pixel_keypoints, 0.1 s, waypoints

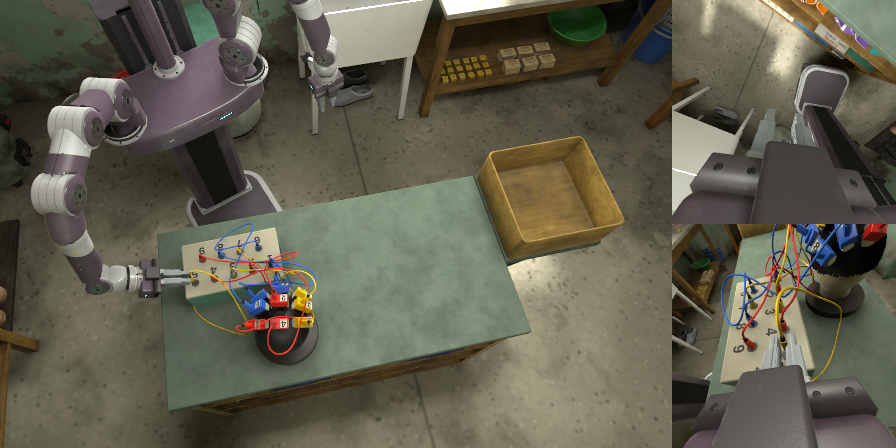R -422 152 1328, 84 5 53, 21 89 -41, 11. L -31 -375 1477, -1 41 91, -85 47 -22, 26. Base. Camera 1446, 1 -41 -91

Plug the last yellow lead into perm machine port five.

R306581506350575504351586507 L489280500483324500495315500 B500500500
